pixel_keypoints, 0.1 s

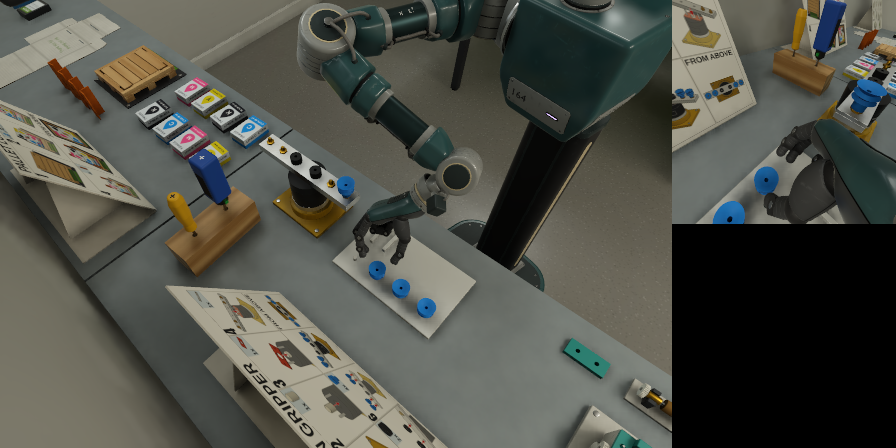R 85 58 801, -11 86 49, -93 -26 25, 46, tips 15 16 124, 24 77 125, 6 77 125, -10 40 66, -21 39 59. Base. Camera 765, -6 -57 -82

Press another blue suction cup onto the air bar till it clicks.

R552475512559563511524548512t500500500i500500500m500499500r500501500l500500500
